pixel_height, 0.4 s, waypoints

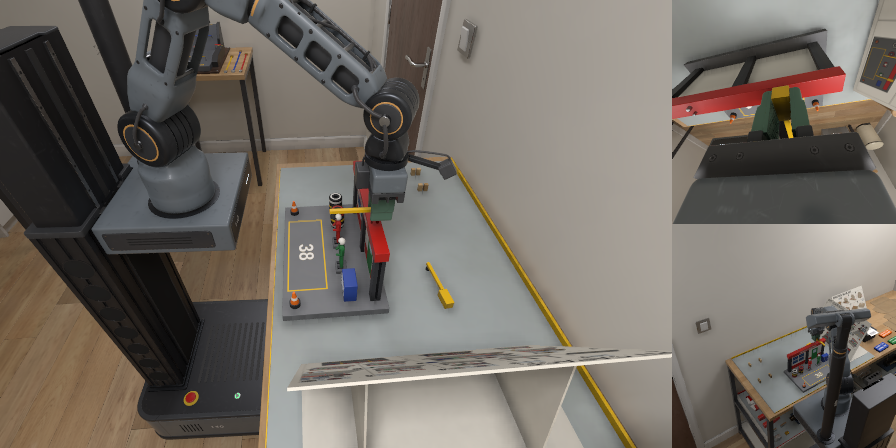R 83 402 485, 0 100 -1, 7 -1 -100, 17. Base. Camera 609, 0 67 74, 100 -1 0

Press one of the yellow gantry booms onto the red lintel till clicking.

R376209202501498500483 B500500500
